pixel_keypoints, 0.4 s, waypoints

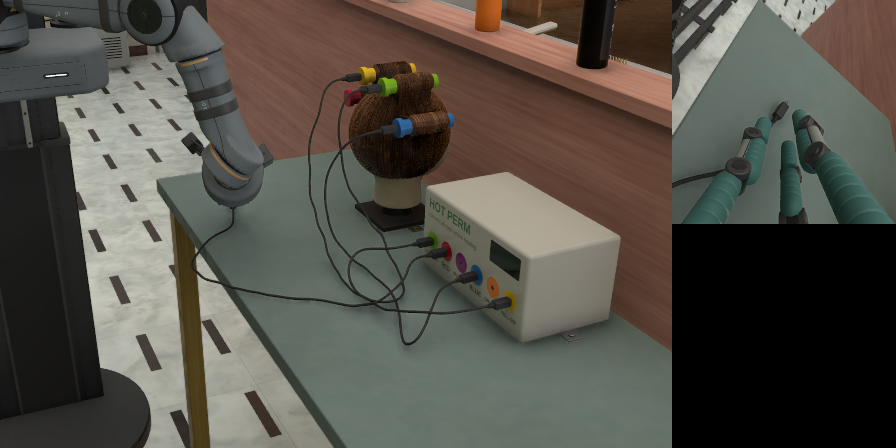R -189 -56 1571, -12 15 98, -7 -99 14, 28. Base. Camera 659, 0 -91 -42

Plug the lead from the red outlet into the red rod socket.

R396442536398478534396441534 B500500500
